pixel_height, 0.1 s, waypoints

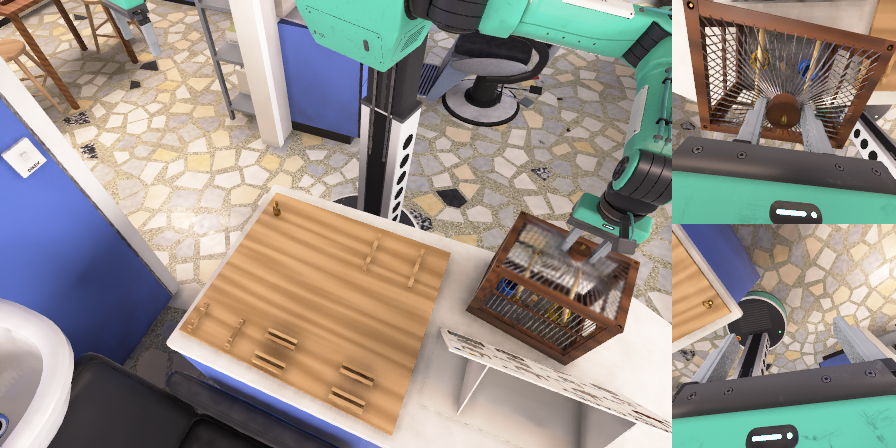R -475 461 880, 0 100 0, -76 0 65, 110. L 470 640 394, 0 100 0, -83 0 56, 40. Base. Camera 930, -2 81 59, 100 2 0

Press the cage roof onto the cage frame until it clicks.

R140040468500500500500 L582245302500501499515 B500500500
